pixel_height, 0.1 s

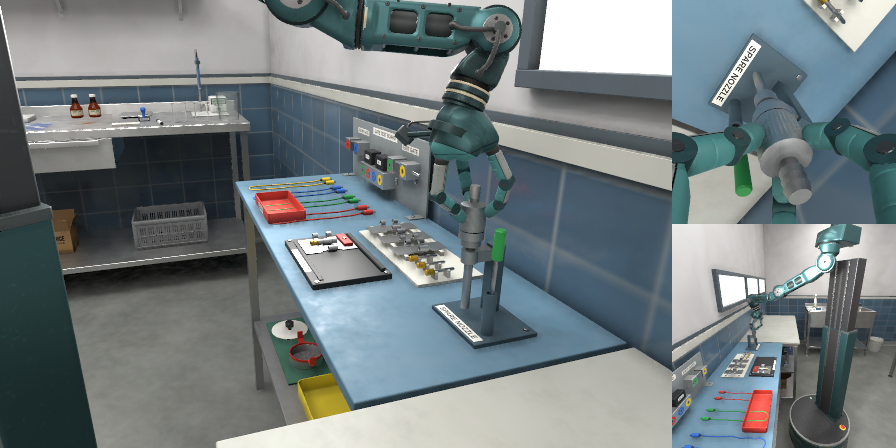R 205 218 711, 25 96 12, 87 -28 41, 31, tips 0 -24 151, 20 12 151, -20 12 150. Base. Camera 406, 0 32 95, 100 0 0

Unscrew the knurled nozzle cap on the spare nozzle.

R473206190499440499485t500527486i467481477m533482477 B500500500
